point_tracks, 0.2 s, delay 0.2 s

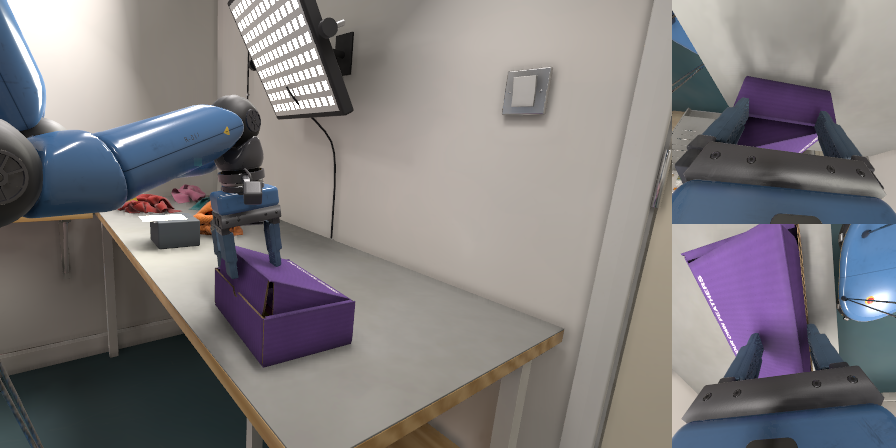R -134 64 631, 7 96 28, -84 21 -50, 63. L -170 68 759, 19 96 -20, 84 -6 54, 93. Base. Camera 311, 7 -98 -20
0: (242.9, 189.9, 0.597)
1: (276.2, 255.9, 0.651)
2: (228.0, 269.0, 0.610)
10: (239.3, 199.7, 0.783)
11: (274.9, 254.8, 0.789)
12: (219.1, 260.9, 0.729)
base: (0.000, 0.000, 0.000)

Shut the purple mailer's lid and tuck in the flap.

0: (242.5, 204.6, 0.601)
1: (268.2, 273.4, 0.649)
2: (219.2, 282.1, 0.606)
10: (239.7, 202.9, 0.783)
11: (274.6, 258.5, 0.790)
12: (218.6, 264.4, 0.728)
